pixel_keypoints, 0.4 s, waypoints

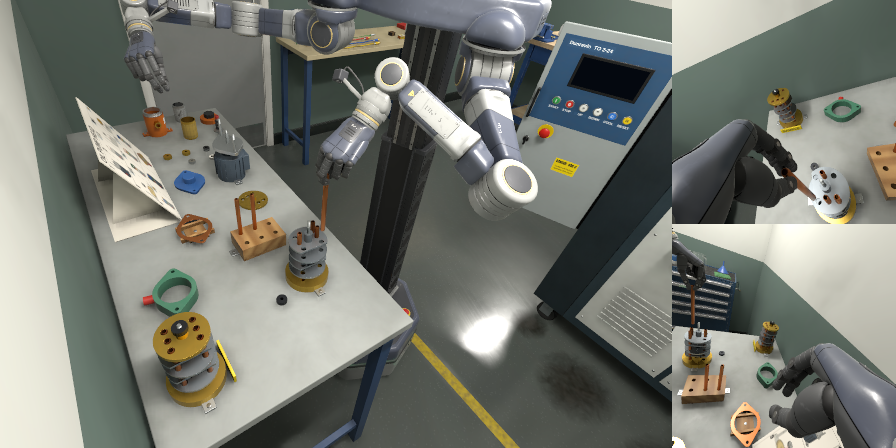R -455 -366 970, 29 84 45, 8 45 -89, 16, tips 14 31 125, 24 62 126, 6 62 125, -10 40 66, -21 39 59. L -20 -106 805, -26 64 72, 59 -49 65, 4, tips 15 -36 125, 23 -54 126, 6 -57 126, -10 -41 60, -21 -40 54. Base. Camera 1613, 8 -75 -66

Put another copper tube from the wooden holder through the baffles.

R304220500332291503326294496t500500500i500501500m500499500r500500499l500500500 L503381528491441523487447529t501494498i499503499m500503498r501501501l501500500 B500500500
